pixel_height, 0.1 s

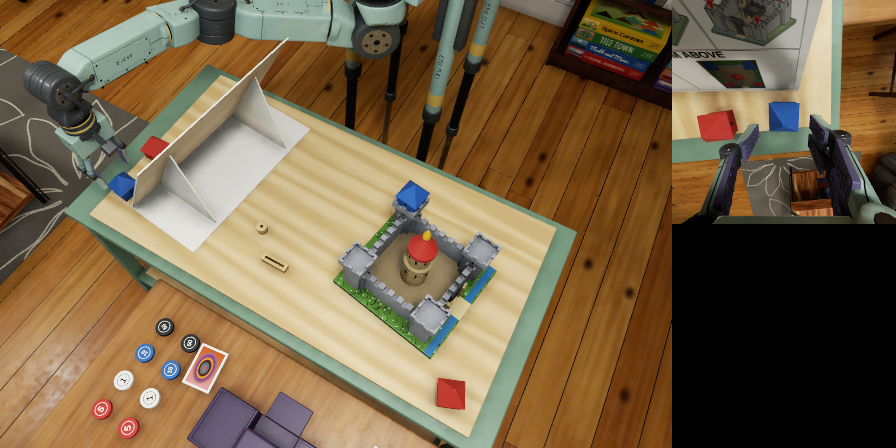R -489 881 618, 0 100 0, -60 0 -80, 63. Base. Camera 985, 0 88 48, 100 0 0

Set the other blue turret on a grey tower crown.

R111168101 B500500500
